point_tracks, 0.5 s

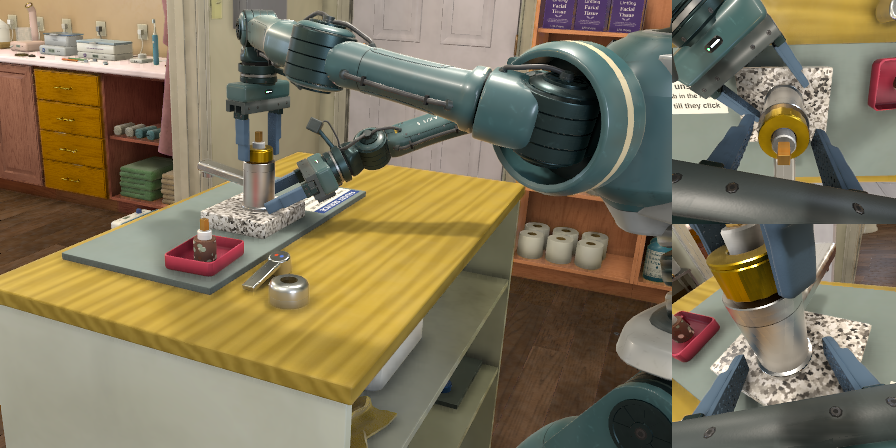R -121 -46 1315, -90 44 -3, -19 -32 93, 81. L -136 -130 1282, -3 95 32, -63 23 -74, 63. Base. Camera 442, 3 -95 -32
0: (327.9, 168.9, 1.319)
1: (271.6, 206.3, 1.268)
2: (265.6, 190.0, 1.362)
10: (257.6, 81.2, 1.243)
11: (240.9, 153.4, 1.251)
12: (274.3, 146.1, 1.313)
base: (0.000, 0.000, 0.000)

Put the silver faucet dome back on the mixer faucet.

0: (327.6, 173.8, 1.321)
1: (272.3, 213.0, 1.271)
2: (265.9, 196.2, 1.364)
10: (256.9, 56.6, 1.230)
11: (240.0, 129.8, 1.238)
12: (274.3, 123.5, 1.299)
